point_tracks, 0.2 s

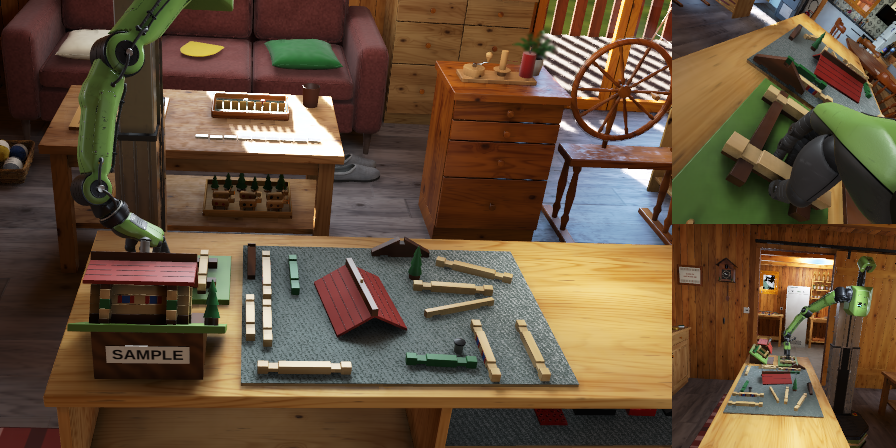R -412 93 1819, -8 87 49, 99 3 11, 22, tips 15 28 124, 24 65 125, 7 65 125, -10 42 58. Base. Camera 1036, 8 -87 -49
0: (144.6, 217.9, 1.760)
1: (137.0, 265.3, 1.817)
2: (156.4, 265.7, 1.822)
3: (0.015, 0.028, 0.124)
4: (0.024, 0.065, 0.125)
5: (0.007, 0.065, 0.125)
6: (-0.010, 0.042, 0.058)
base: (0.000, 0.000, 0.000)

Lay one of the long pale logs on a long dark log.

0: (143.9, 213.7, 1.748)
1: (135.6, 260.1, 1.810)
2: (157.3, 260.5, 1.814)
3: (0.015, 0.026, 0.125)
4: (0.024, 0.068, 0.125)
5: (0.007, 0.067, 0.125)
6: (-0.010, 0.041, 0.063)
